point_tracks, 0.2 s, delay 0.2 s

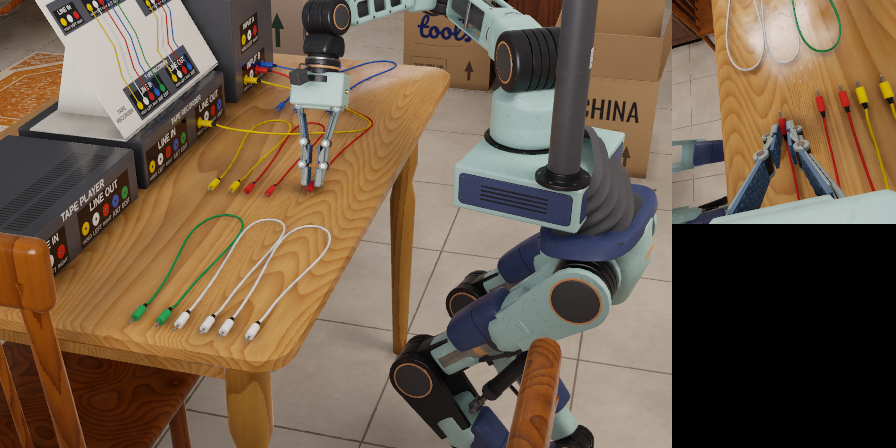R -41 -87 1826, -9 99 7, -97 -10 21, 11. Base. Camera 1571, -1 -88 -47
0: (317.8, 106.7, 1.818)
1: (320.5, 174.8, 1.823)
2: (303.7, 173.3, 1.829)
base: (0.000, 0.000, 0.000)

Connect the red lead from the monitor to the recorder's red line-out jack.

0: (317.0, 63.8, 1.828)
1: (309.4, 131.1, 1.836)
2: (297.4, 128.4, 1.847)
